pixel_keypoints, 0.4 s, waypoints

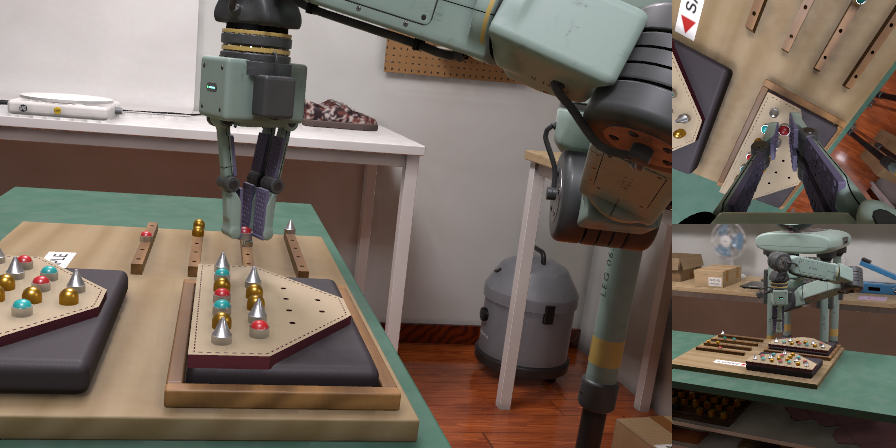R -87 -6 704, -9 97 21, 80 -5 59, 13. Camera 258, 9 -97 -21

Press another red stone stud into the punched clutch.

R427305486409499491427496481
